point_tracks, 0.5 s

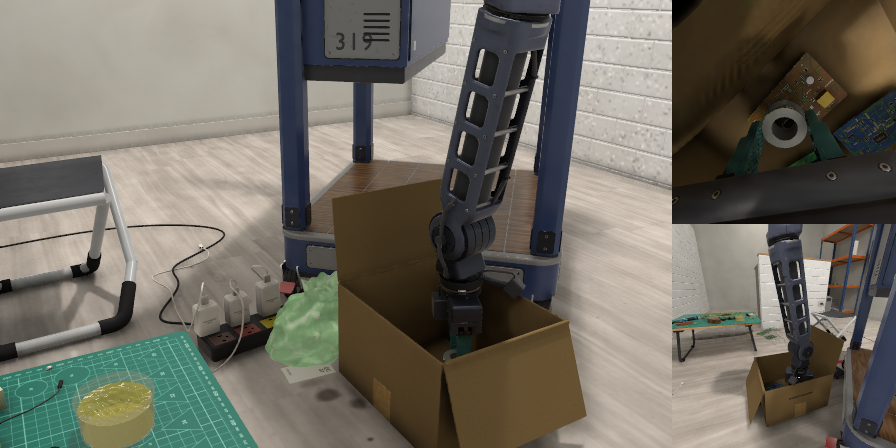R 207 220 1072, 5 93 35, 0 36 -93, 48. Camera 633, -1 -94 -35
0: (459.8, 290.2, 1.029)
1: (455.0, 343.4, 1.104)
2: (462.4, 365.8, 1.040)

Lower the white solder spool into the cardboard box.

0: (459.7, 290.8, 1.030)
1: (454.3, 342.1, 1.110)
2: (463.1, 368.4, 1.035)
